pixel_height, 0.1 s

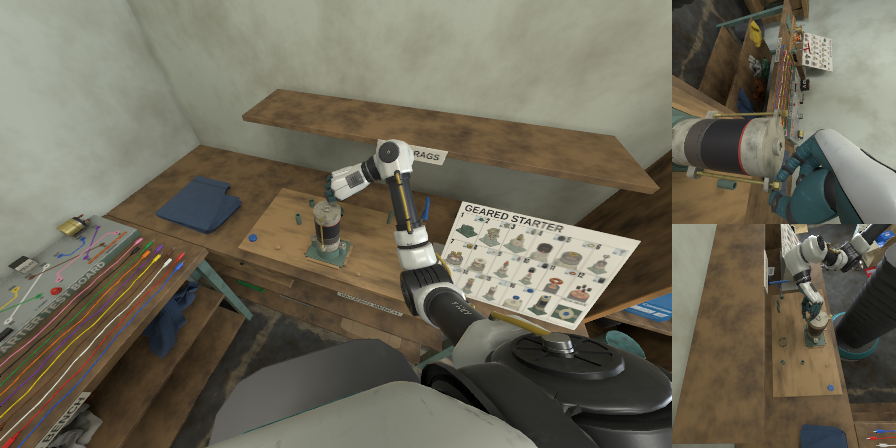R -9 471 504, -44 75 50, -79 -5 -62, 4, tips 15 33 124, 16 61 125, 7 44 69, -10 42 61, -22 40 55. Base. Head -15 50. Camera 724, 0 77 64, 100 0 0

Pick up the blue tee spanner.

R332190273500500500501t499499500i499502500m500499503r500500501l500500501 B500500500 E500500
